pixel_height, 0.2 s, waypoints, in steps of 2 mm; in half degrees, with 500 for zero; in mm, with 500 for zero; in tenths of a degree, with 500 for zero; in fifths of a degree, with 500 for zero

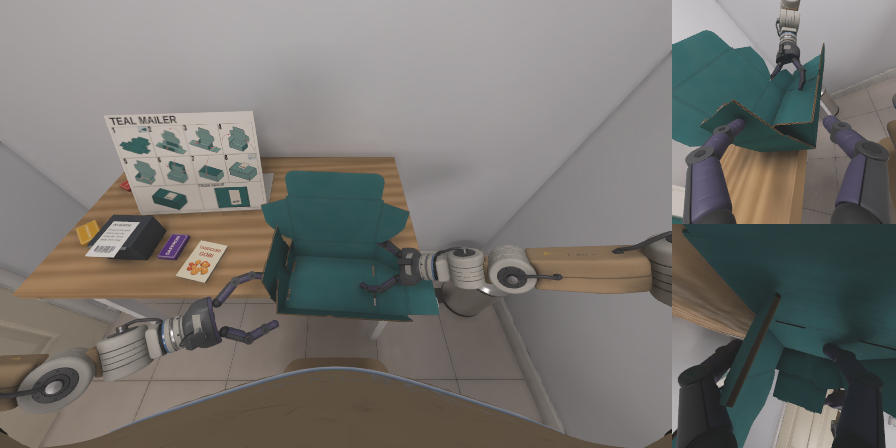R 87 546 289, -78 55 31, -21 25 -95, 93, tips 0 -55 146, 0 54 146. L -151 482 169, 88 19 43, 24 61 -75, 92, tips 0 54 146, 0 -54 147. Base. Head 0 52. Camera 1435, 0 78 62, 100 0 0

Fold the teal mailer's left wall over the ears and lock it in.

R367266439504501496501t500501499i500501501 L276291477503500501499t500500500i500500500 B500500500
